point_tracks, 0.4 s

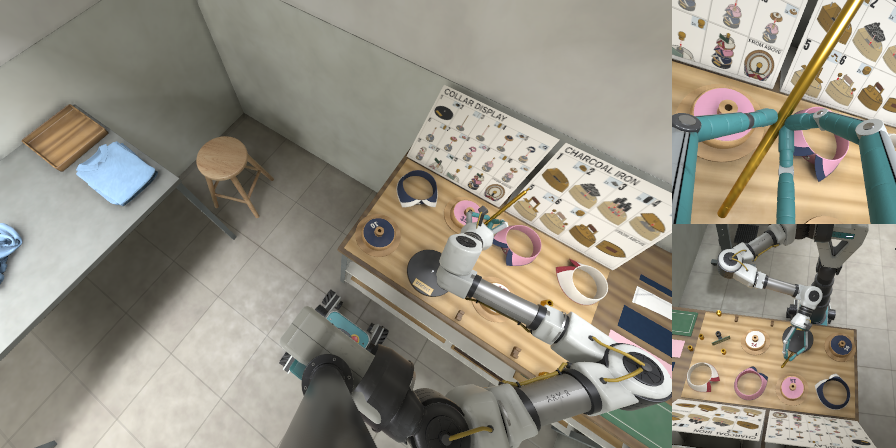R 489 -9 898, 64 -28 71, 63 72 -29, 5, tips 0 -13 198, 4 5 196, -5 5 197. Base. Camera 1036, 0 -36 -93
0: (479.3, 231.6, 0.813)
1: (486.8, 217.3, 0.902)
2: (493.1, 223.1, 0.895)
3: (0.000, -0.013, 0.198)
4: (0.004, 0.005, 0.196)
5: (-0.005, 0.005, 0.197)
base: (0.000, 0.000, 0.000)

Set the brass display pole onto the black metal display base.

0: (464.1, 261.0, 0.815)
1: (467.8, 229.5, 0.884)
2: (474.1, 232.3, 0.881)
3: (0.000, 0.001, 0.193)
4: (-0.007, -0.004, 0.191)
5: (0.007, -0.005, 0.191)
